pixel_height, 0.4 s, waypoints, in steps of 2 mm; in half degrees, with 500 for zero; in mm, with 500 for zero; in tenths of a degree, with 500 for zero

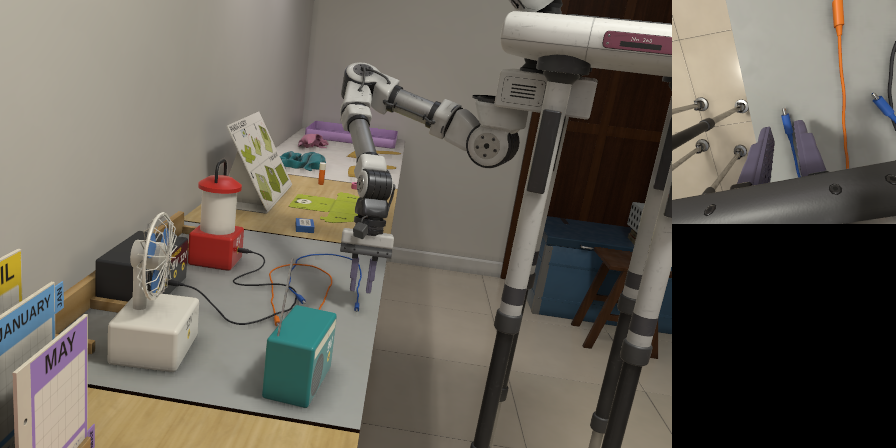R 113 531 1340, -2 99 -17, -100 -1 6, 24. Base. Camera 1367, 3 28 96, 99 -11 0

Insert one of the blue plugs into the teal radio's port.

R357303396500501500500 B500500500
